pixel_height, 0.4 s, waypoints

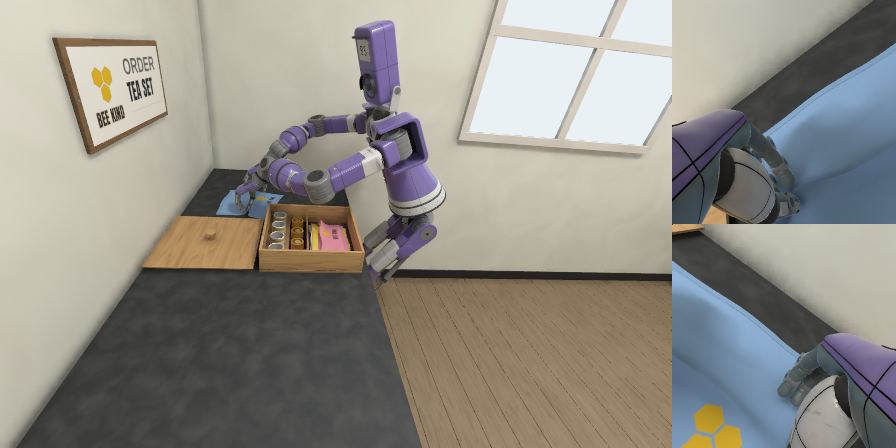R -323 619 1378, 0 100 0, -100 0 -7, 54, tips 15 12 124, 21 81 125, 4 81 125, -13 82 122. L -324 625 1194, 0 100 0, 100 0 7, 2, tips 16 -42 124, 21 -65 125, 4 -52 125, -13 -53 122. Base. Camera 648, 5 49 87, 100 -10 0

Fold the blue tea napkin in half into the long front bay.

R255190018t500500500m500500500r500500500 L246206023500500500499t499500500i500501500m500501499r500500500 B500500500
